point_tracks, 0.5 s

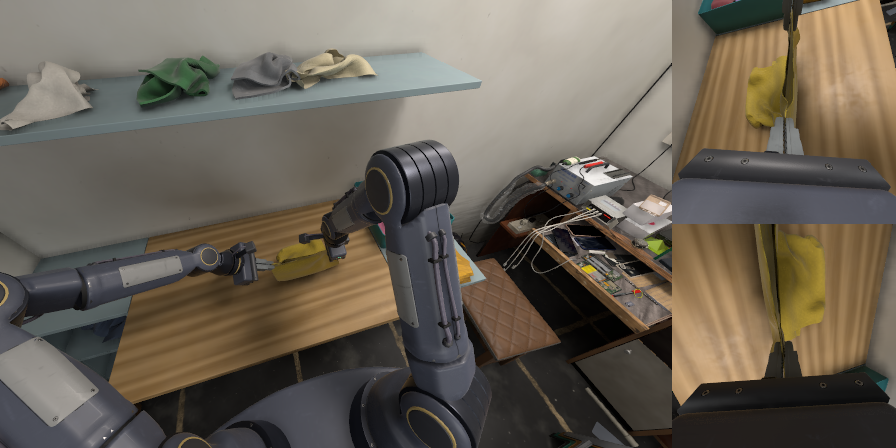R -21 89 810, -13 41 90, -27 -89 37, 3. L -209 131 769, 51 20 83, 27 88 -38, 2. Base. Camera 1570, 0 -68 -73
0: (333.1, 236.7, 0.702)
1: (329.5, 253.1, 0.806)
2: (327.7, 246.7, 0.814)
10: (235.7, 262.2, 0.669)
11: (268.8, 268.1, 0.765)
12: (267.6, 261.4, 0.773)
base: (0.000, 0.000, 0.000)

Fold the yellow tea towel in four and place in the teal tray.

0: (335.7, 253.8, 0.711)
1: (333.5, 271.1, 0.809)
2: (331.8, 265.5, 0.818)
10: (240.0, 280.6, 0.677)
11: (272.9, 287.1, 0.767)
12: (271.8, 280.5, 0.777)
